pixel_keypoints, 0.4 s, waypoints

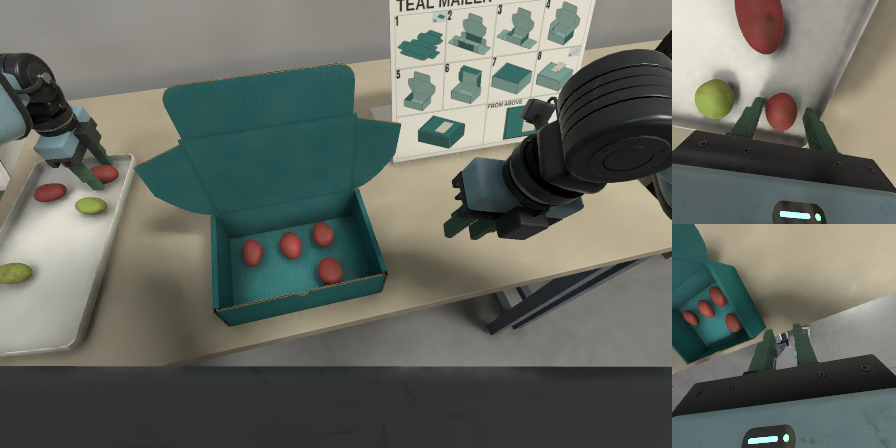R 170 6 421, -18 40 90, 98 8 16, 26. L -485 -107 658, 0 55 84, -12 -83 54, 56. Base. Camera 1297, 0 -54 -84

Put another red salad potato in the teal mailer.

R692436500 L224352500269409489262435512 B500500500
